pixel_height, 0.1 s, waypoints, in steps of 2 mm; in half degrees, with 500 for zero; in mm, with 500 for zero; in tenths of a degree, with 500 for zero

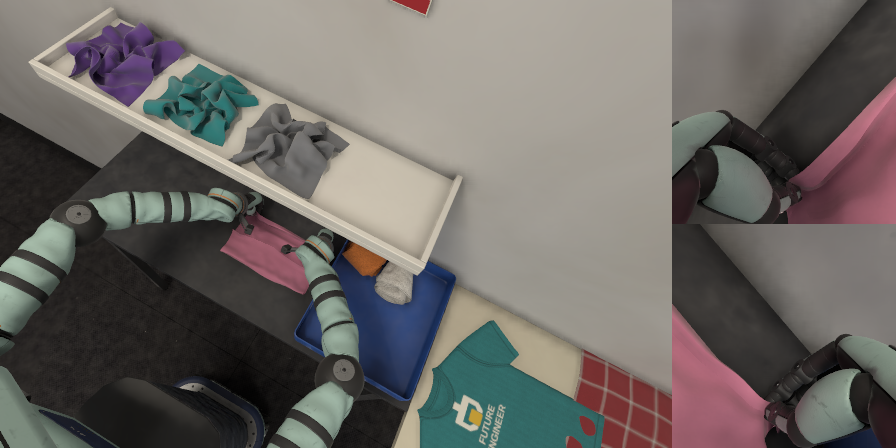R 70 964 411, 0 100 0, 41 0 91, 0, tips 14 40 101, 18 46 105, 3 43 103. L -129 964 514, 0 100 0, -50 0 -86, 0, tips 11 -38 102, 18 -45 105, 4 -45 104. Base. Camera 1776, 10 89 45, 99 -12 0

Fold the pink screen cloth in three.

R319247417507502497500t503521488i499481491m501495497 L252211417507498496500t506479489i499517491m500508496 B500500500
